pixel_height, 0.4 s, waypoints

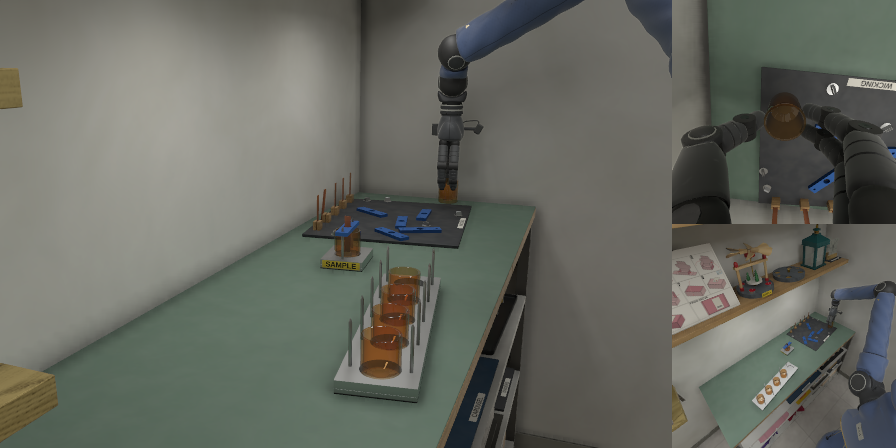R 309 329 1746, 0 100 0, -23 0 -97, 45, tips 0 -35 176, 15 33 178, -15 33 178. Base. Camera 415, 0 25 97, 100 0 0

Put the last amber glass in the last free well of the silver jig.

R443171134500500500486t500510498i500491498m500492498 B500500500
